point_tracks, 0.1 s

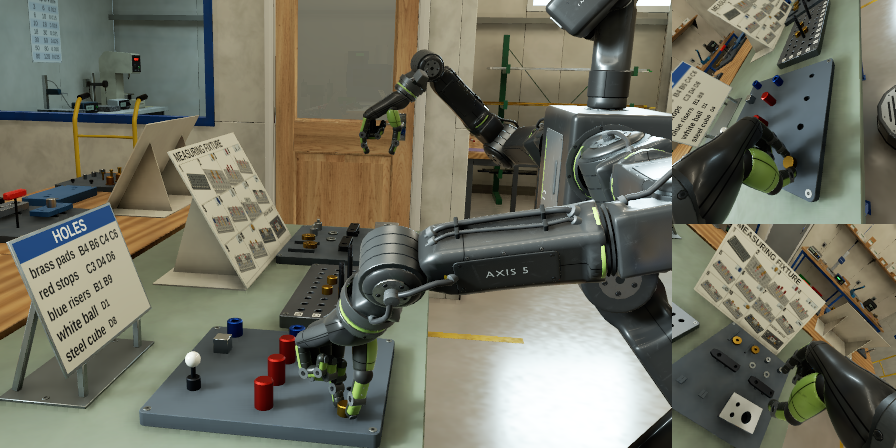R 102 -179 1577, -2 97 22, -100 -4 6, 28, tips 15 17 124, 15 76 125, 6 44 75, -10 40 66, -21 39 60. L 9 211 791, -2 98 21, 53 19 -83, 7, tips 15 -30 124, 16 -59 126, 7 -44 68, -10 -40 60, -21 -39 54. Base. Camera 399, 2 -97 -22
0: (380.0, 96.3, 1.551)
1: (388.2, 147.9, 1.576)
2: (367.9, 147.3, 1.579)
3: (0.015, 0.017, 0.124)
4: (0.015, 0.076, 0.125)
5: (0.006, 0.044, 0.075)
6: (-0.010, 0.040, 0.066)
7: (-0.021, 0.039, 0.060)
10: (345.6, 304.0, 0.765)
11: (349.0, 404.3, 0.780)
12: (337.1, 395.0, 0.802)
13: (0.015, -0.030, 0.124)
14: (0.016, -0.059, 0.126)
15: (0.007, -0.044, 0.068)
16: (-0.010, -0.040, 0.060)
17: (-0.021, -0.039, 0.054)
base: (0.000, 0.000, 0.000)

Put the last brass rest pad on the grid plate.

0: (380.0, 96.2, 1.551)
1: (388.4, 147.8, 1.576)
2: (367.9, 147.2, 1.579)
3: (0.015, 0.017, 0.125)
6: (-0.010, 0.040, 0.065)
10: (346.0, 302.6, 0.764)
11: (347.9, 401.8, 0.782)
12: (338.9, 394.9, 0.798)
13: (0.017, -0.046, 0.119)
14: (0.018, -0.041, 0.119)
15: (0.007, -0.044, 0.065)
16: (-0.010, -0.041, 0.057)
17: (-0.021, -0.040, 0.052)
